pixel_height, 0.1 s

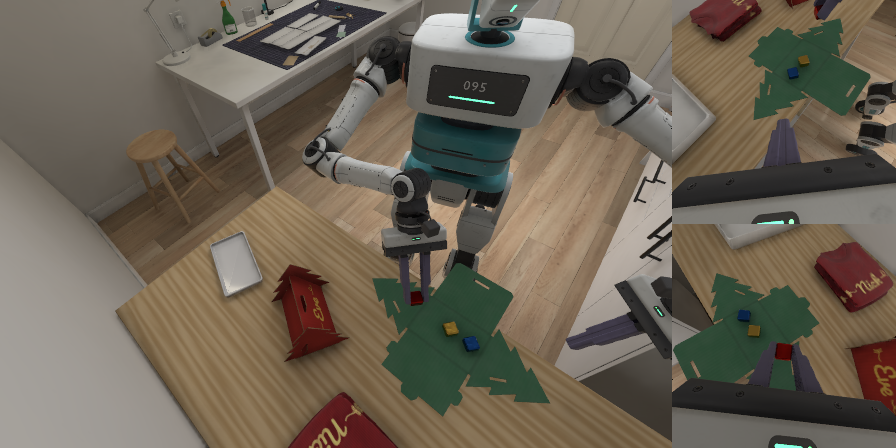R 124 677 316, 5 85 -53, -100 0 -10, 29. L 420 672 202, -53 85 -3, -6 -1 100, 0. Base. Camera 775, -7 78 62, 100 9 0

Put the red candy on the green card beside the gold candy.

R427306059499498500495 L576342103500500500500 B500500500
